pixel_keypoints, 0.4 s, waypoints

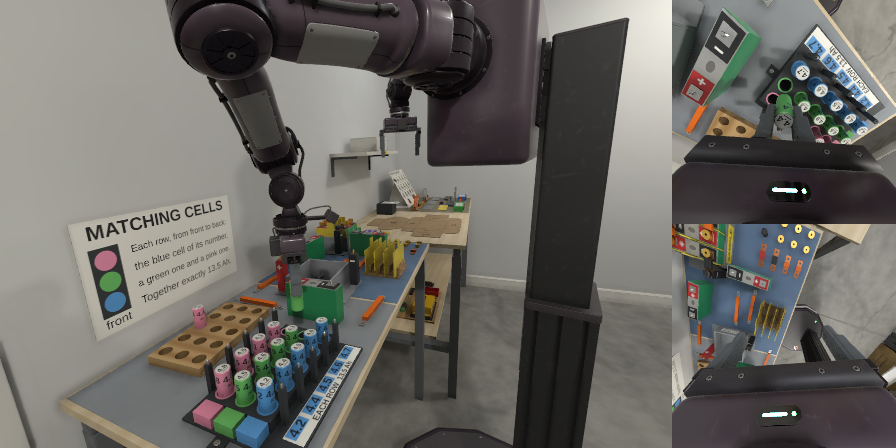R 229 -253 1082, 6 97 22, 100 -5 -4, 110. L -85 134 642, 5 97 22, 19 20 -96, 25. Base. Camera 407, -5 -97 -22

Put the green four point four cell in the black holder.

R562341500 L462538511466621530466614492 B500500500
